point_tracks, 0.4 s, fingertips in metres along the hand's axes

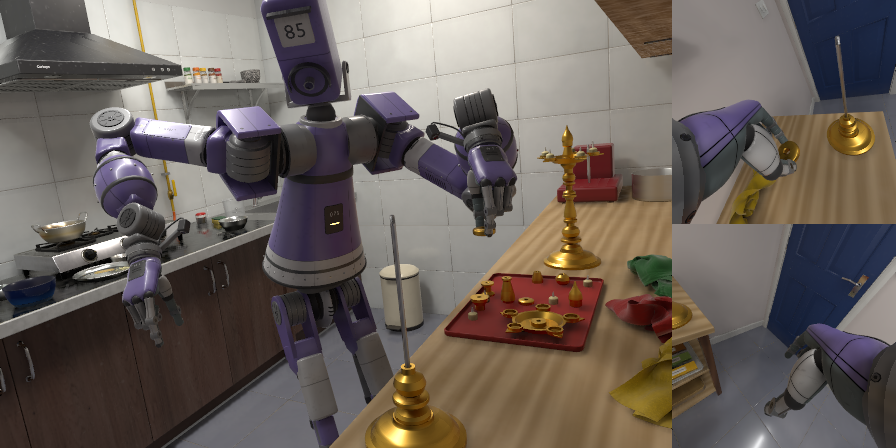R -309 194 947, 37 91 16, -9 21 -97, 52, tips 15 1 124, 15 93 125, 7 43 75, -10 40 66. L 254 4 875, 3 98 18, -7 -18 98, 17, tips 15 -25 124, 16 -68 125, 7 -44 63, -10 -43 56. Base. Camera 505, -12 -97 -19
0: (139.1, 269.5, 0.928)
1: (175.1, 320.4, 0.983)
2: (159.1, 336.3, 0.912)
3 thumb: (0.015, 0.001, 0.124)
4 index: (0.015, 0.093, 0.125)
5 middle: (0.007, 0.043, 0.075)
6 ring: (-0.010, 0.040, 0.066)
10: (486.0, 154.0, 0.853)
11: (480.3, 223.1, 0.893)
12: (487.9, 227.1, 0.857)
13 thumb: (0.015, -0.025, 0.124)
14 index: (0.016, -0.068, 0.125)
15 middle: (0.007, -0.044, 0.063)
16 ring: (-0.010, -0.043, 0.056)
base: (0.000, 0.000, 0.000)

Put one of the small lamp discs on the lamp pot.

0: (139.0, 269.5, 0.928)
1: (175.0, 320.4, 0.983)
2: (159.1, 336.3, 0.913)
3 thumb: (0.015, 0.001, 0.125)
10: (453.4, 131.1, 0.779)
11: (450.3, 208.3, 0.812)
12: (453.2, 210.4, 0.791)
13 thumb: (0.019, -0.060, 0.110)
14 index: (0.021, -0.033, 0.110)
15 middle: (0.007, -0.045, 0.063)
16 ring: (-0.010, -0.042, 0.056)
